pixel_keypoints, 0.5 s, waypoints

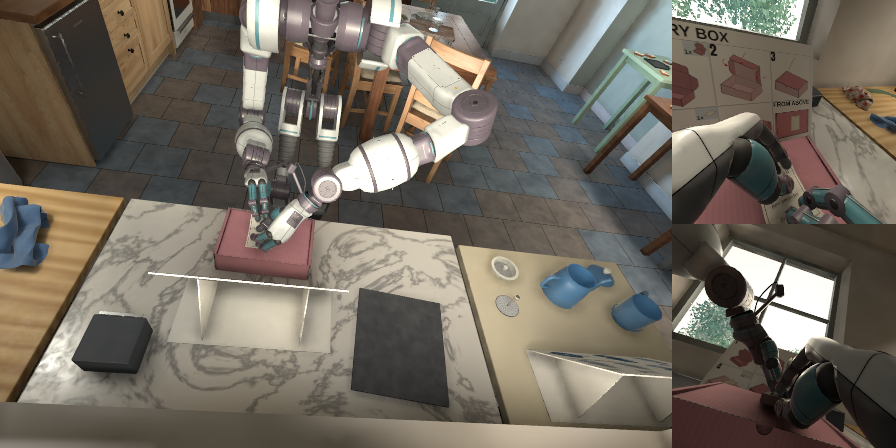R -224 -28 1052, 15 98 -10, 1 -10 -99, 7, tips 20 44 152, 32 71 154, 6 73 154. L -227 26 1009, -73 23 65, 22 -82 53, 10, tips 21 -42 153, 29 -73 154, 6 -73 154. Base. Camera 917, 17 -64 -75

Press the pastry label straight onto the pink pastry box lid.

R422429500429487506426484493t501490501i499505500m500503500 L448498502424504504420520499t500499500i500500500m499497502 B501500500
